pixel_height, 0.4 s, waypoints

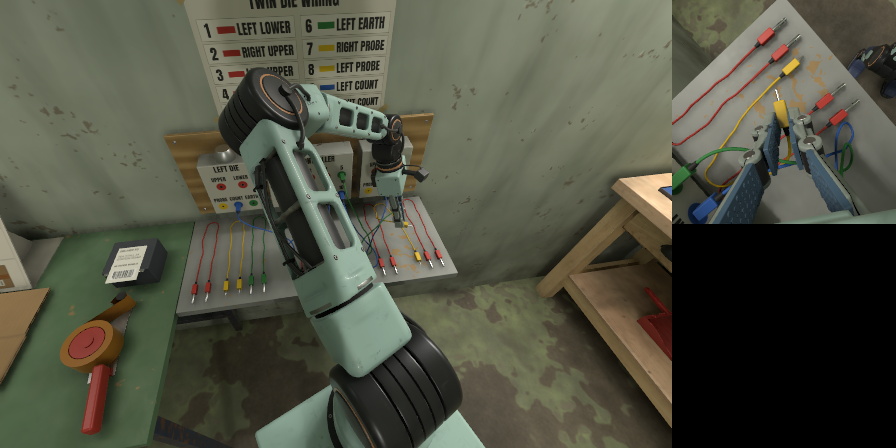R 182 622 581, 27 96 -9, -30 -1 -95, 12. Camera 749, 0 74 67, 100 0 0

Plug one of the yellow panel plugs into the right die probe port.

R390206158501426500488
